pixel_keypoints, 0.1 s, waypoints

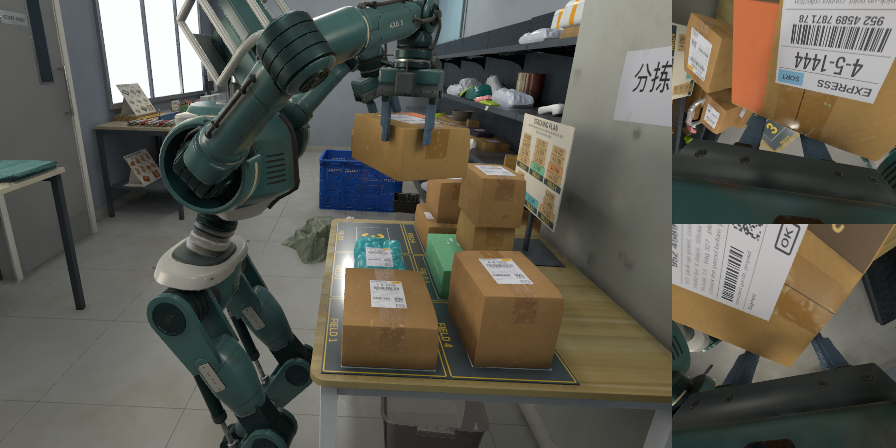R 132 -165 828, -5 95 30, 91 17 -38, 70. L 125 -241 1043, 30 82 48, -87 44 -20, 44. Base. Camera 1307, 3 -94 -34

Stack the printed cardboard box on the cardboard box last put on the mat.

R573239497546338494589343501 L539248481540334481565316484 B500500500
